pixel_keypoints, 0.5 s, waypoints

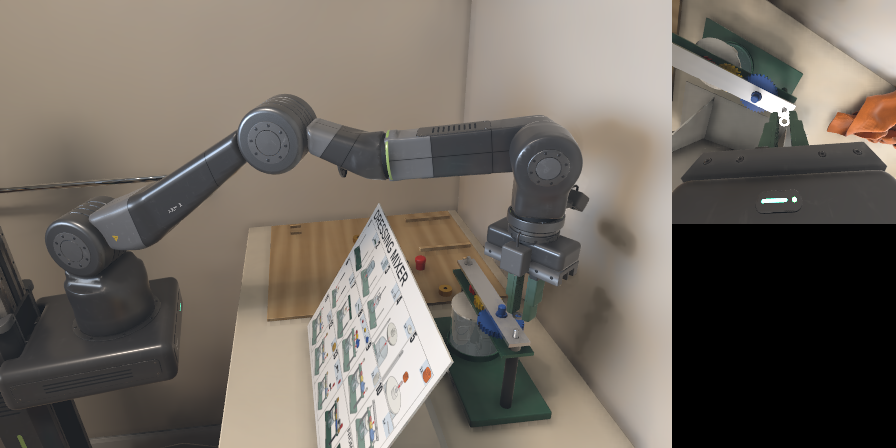R 265 119 700, 5 89 45, 62 33 -71, 14. Base. Camera 632, -5 -89 -44

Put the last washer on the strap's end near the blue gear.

R692525512674627508692641513 B500500500
